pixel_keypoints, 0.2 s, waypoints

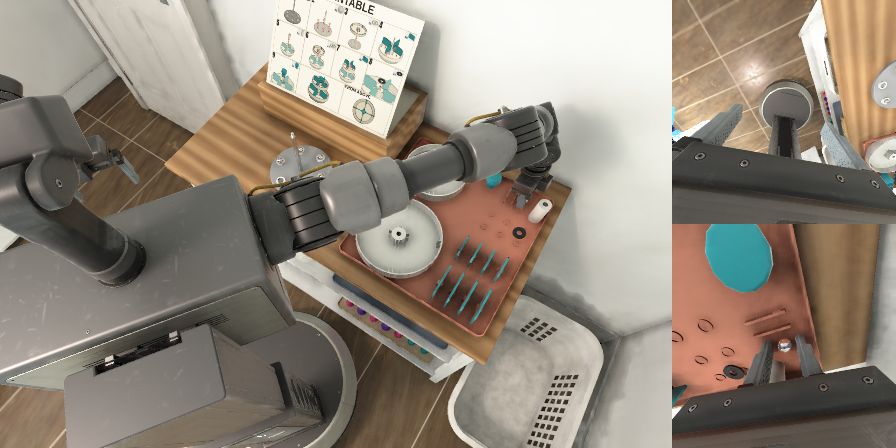R 520 -69 1105, 19 54 82, 65 -69 31, 32. L -488 -80 850, 6 45 89, 93 -34 11, 110. Base. Camera 1003, -6 -45 -89

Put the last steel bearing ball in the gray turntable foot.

R695419500684465504688458496 B500500500
